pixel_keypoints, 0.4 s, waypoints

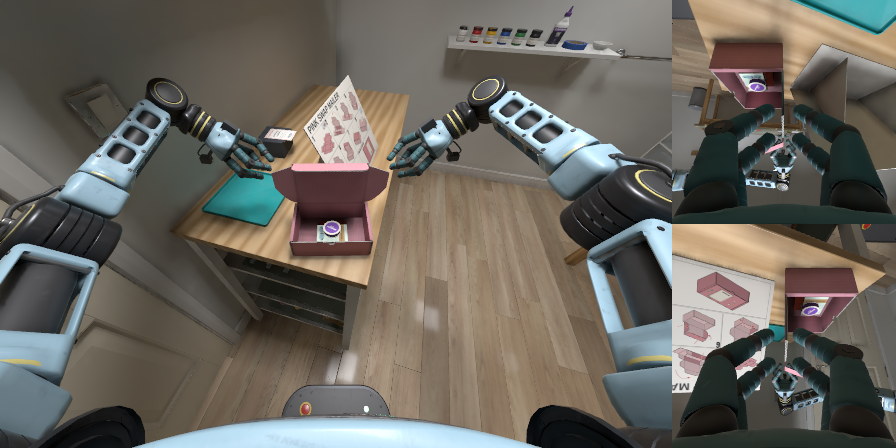R 159 -152 579, -71 45 54, 2 78 -63, 18, tips 19 -18 131, 19 17 131, -19 17 131, -19 -18 131. L -186 -148 575, 71 43 56, -2 -78 63, 19, tips 18 17 131, 19 -17 131, -19 -18 131, -19 17 131. Base. Head 0 50. Camera 548, 0 -64 -77

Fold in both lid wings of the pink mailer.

R588381541547419533548431542t500502500i500497500m500498500r500503500 L397384543440421533440432542t500497500i500503500m500503500r500497500 B500500500
